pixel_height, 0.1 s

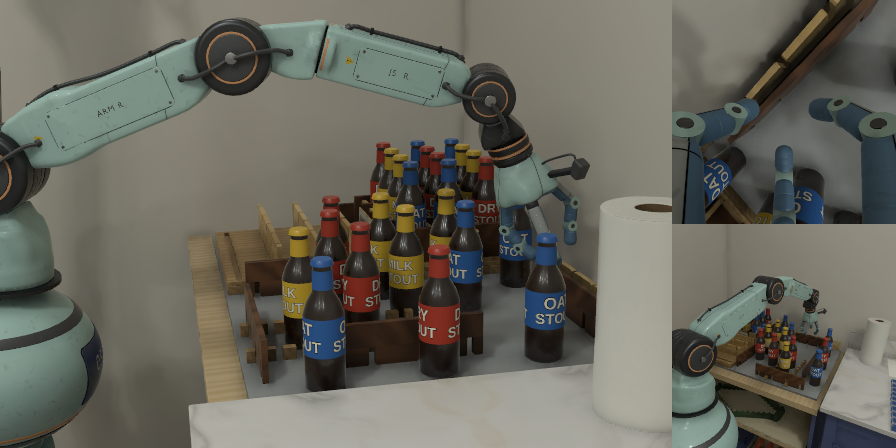R 303 388 1328, 40 92 8, -84 39 -38, 50, tips 0 -33 147, 28 16 147, -29 17 147. Base. Camera 511, -1 25 97, 100 3 0

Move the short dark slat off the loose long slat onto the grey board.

R560261104509521499499t500499500i501500500m500500500 B500500500
